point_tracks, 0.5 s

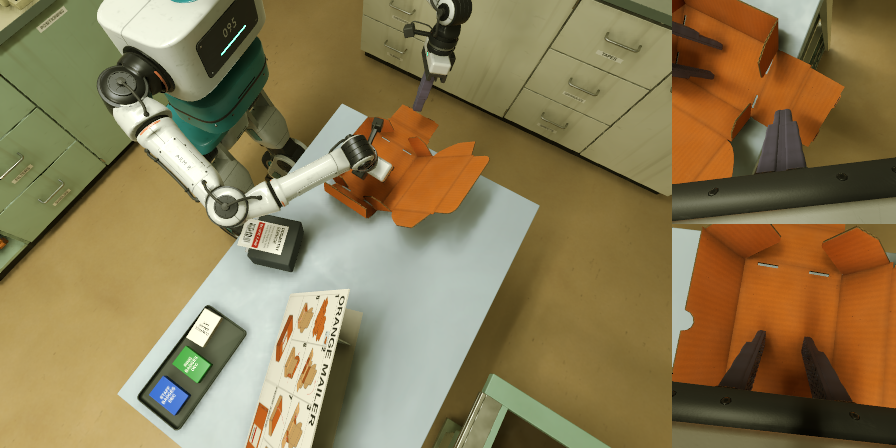R 115 -157 1060, 26 0 97, 81 55 -22, 50. L 231 -332 1036, -13 57 81, 4 -81 58, 0. Base. Camera 955, -1 -35 -93
0: (367.5, 161.6, 0.944)
1: (364.8, 162.3, 1.068)
2: (385.1, 174.8, 1.052)
10: (431.7, 65.7, 0.939)
11: (416.7, 102.7, 1.042)
12: (417.4, 107.1, 1.030)
base: (0.000, 0.000, 0.000)

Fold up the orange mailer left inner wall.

0: (367.1, 165.8, 0.966)
1: (364.0, 166.5, 1.090)
2: (383.9, 178.8, 1.075)
10: (435.2, 71.9, 0.998)
11: (427.2, 99.1, 1.113)
12: (423.7, 103.5, 1.107)
